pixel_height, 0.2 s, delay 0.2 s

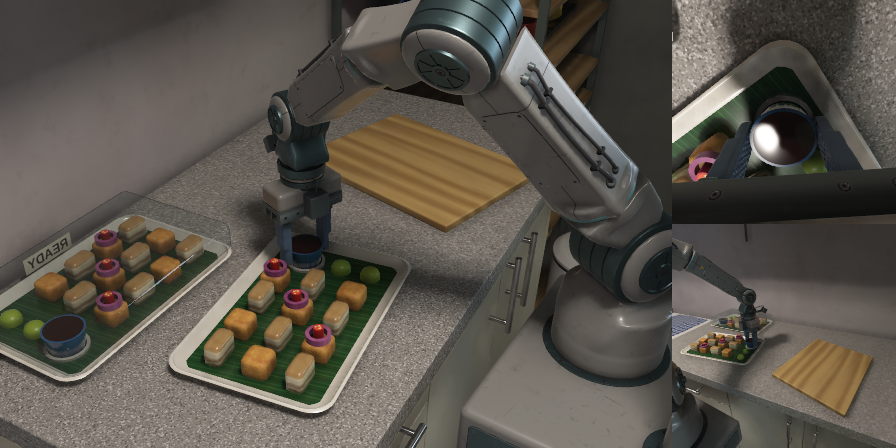R -48 650 962, 1 100 1, 80 -1 60, 57. Camera 682, 0 53 85, 100 0 0

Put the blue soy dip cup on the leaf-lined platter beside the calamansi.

R303247031501500500511
